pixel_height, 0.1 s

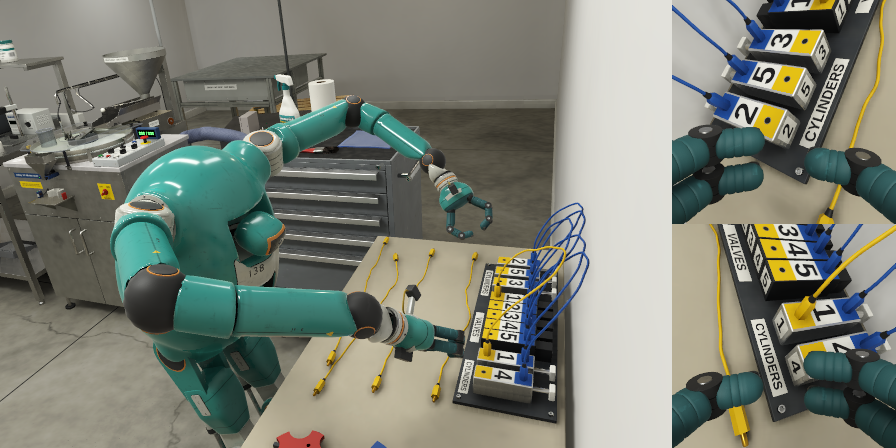R 142 631 767, 64 66 40, 73 -37 -57, 23, tips 0 -21 129, 12 19 131, -12 19 131. L 311 629 1207, 39 64 -66, -88 47 -5, 22, tips 0 21 130, 12 -19 131, -12 -19 131. Base. Camera 737, -4 43 90, 100 10 0

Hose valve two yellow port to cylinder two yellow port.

R441352097483487522499t500500500i500501500m500500500 L477231098527510511501t500501500i500500500m500499500 B500500500
